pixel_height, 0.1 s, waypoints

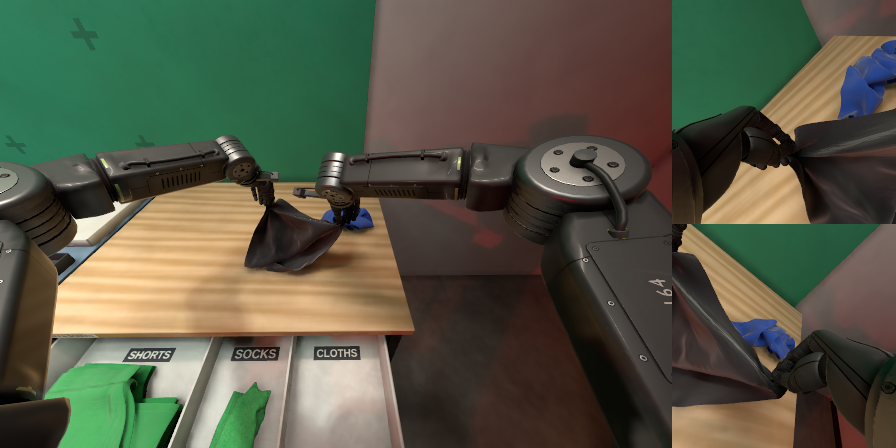R 10 369 453, 0 100 0, 21 0 98, 0, tips 11 36 104, 18 39 105, 2 42 107, -10 38 103, -24 40 92. L -193 369 535, 0 100 0, -5 0 -100, 0, tips 16 -42 103, 19 -49 107, 4 -32 101, -10 -38 102, -23 -40 92. Base. Head 5 40. Camera 684, 0 65 76, 100 0 0

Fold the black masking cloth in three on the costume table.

R338200362500494500500t508538474i496478487m503485492r500501500l500501500 L260188363500498500500t503469477i495531484m500504496r500500500l500500500 B500500500 E498500
